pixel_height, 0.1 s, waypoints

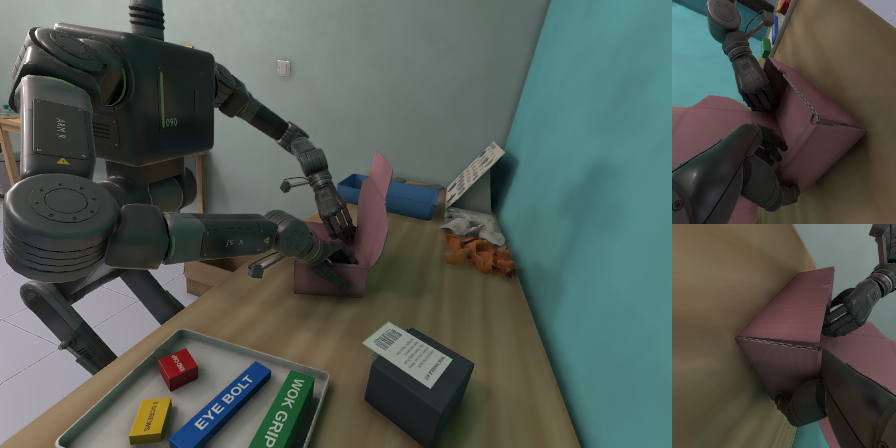R 69 394 624, 72 69 -7, 3 7 100, 4, tips 13 38 122, 21 57 123, 4 58 125, -12 58 121, -27 58 109. L 53 370 836, 51 86 3, -7 0 100, 46, tips 15 -18 124, 21 -85 126, 4 -74 125, -13 -73 122, -27 -78 110. Base. Camera 423, 5 37 93, 99 -12 0

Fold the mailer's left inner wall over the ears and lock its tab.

R343288019500499498497t505525488i500492497m500492497r500497499l500500500 L337238043500500505492t501494499i500504500m501500500r500498499l500500500 B500500500
